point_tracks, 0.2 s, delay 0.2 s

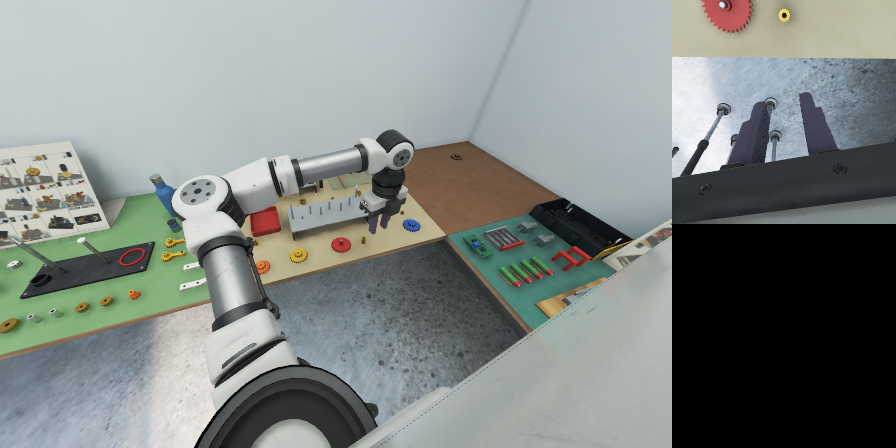R 116 7 618, -1 71 71, 85 -36 37, 30. Base. Camera 590, 0 -71 -71
0: (384.2, 190.0, 0.533)
1: (370.0, 228.7, 0.609)
2: (384.2, 222.1, 0.627)
base: (0.000, 0.000, 0.000)

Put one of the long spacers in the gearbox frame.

0: (369.8, 198.3, 0.623)
1: (359.0, 231.1, 0.699)
2: (371.4, 224.9, 0.718)
